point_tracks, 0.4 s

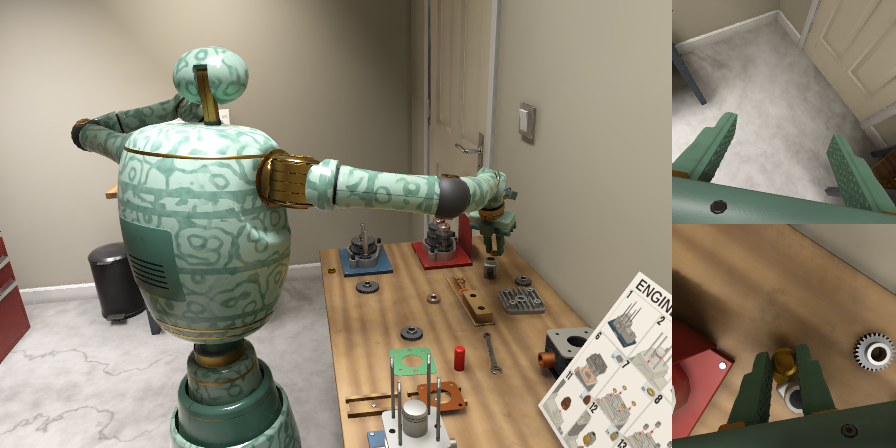R 435 69 1445, 23 81 54, 76 19 -62, 21. L -368 -271 1785, 47 44 77, 78 19 -59, 79. Base. Camera 691, -6 -93 -37
0: (490.5, 212.5, 1.380)
1: (486.7, 246.7, 1.458)
2: (501.0, 250.0, 1.432)
10: (203.0, 122.3, 1.693)
11: (236.3, 144.4, 1.756)
12: (217.0, 141.5, 1.814)
base: (0.000, 0.000, 0.000)

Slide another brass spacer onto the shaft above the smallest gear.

0: (481.2, 185.2, 1.355)
1: (479.5, 222.0, 1.428)
2: (487.2, 223.2, 1.417)
10: (203.0, 122.2, 1.693)
11: (236.3, 144.4, 1.756)
12: (217.0, 141.5, 1.814)
